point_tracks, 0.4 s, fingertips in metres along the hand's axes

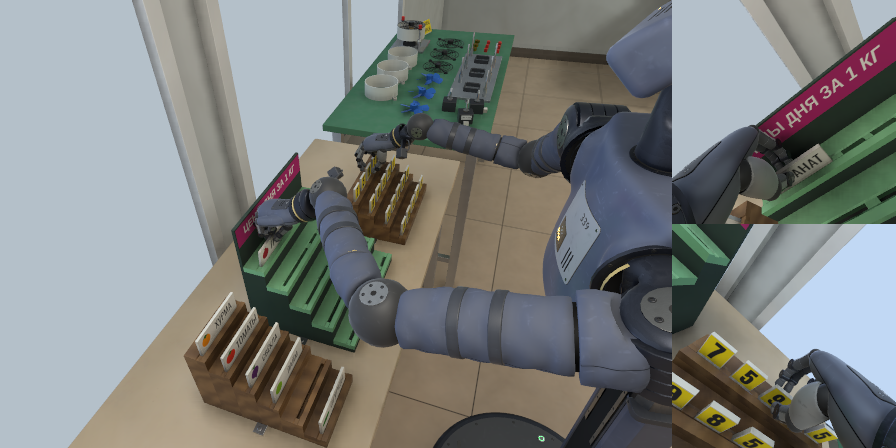R 99 -172 1405, -15 62 77, -93 -36 11, 19, tips 15 30 125, 24 64 125, 6 64 125, -10 40 66, -22 39 60. L -143 26 1048, -20 67 71, 91 40 -12, 1, tips 15 -39 124, 24 -55 125, 6 -55 125, -10 -43 56, -22 -42 51. Base. Camera 1729, -4 -76 -64
0: (375.9, 136.7, 1.312)
1: (373.5, 168.8, 1.402)
2: (361.6, 164.4, 1.407)
3 thumb: (0.015, 0.030, 0.125)
4 index: (0.024, 0.064, 0.125)
5 middle: (0.006, 0.064, 0.125)
6 ring: (-0.010, 0.040, 0.066)
7 little: (-0.022, 0.039, 0.060)
10: (278.1, 196.7, 0.962)
11: (276.5, 236.1, 1.046)
12: (268.4, 232.5, 1.049)
13 thumb: (0.015, -0.039, 0.124)
14 index: (0.024, -0.055, 0.125)
15 middle: (0.006, -0.055, 0.125)
16 ring: (-0.010, -0.043, 0.056)
17 little: (-0.022, -0.042, 0.051)
base: (0.000, 0.000, 0.000)

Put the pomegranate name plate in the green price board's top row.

0: (375.9, 136.7, 1.312)
1: (373.5, 168.8, 1.402)
2: (361.5, 164.4, 1.407)
3 thumb: (0.015, 0.030, 0.124)
7 little: (-0.021, 0.039, 0.060)
10: (277.5, 197.9, 0.966)
11: (275.9, 236.9, 1.050)
12: (268.1, 233.4, 1.053)
13 thumb: (0.017, -0.059, 0.116)
14 index: (0.022, -0.047, 0.122)
15 middle: (0.005, -0.046, 0.120)
16 ring: (-0.011, -0.043, 0.056)
17 little: (-0.021, -0.041, 0.051)
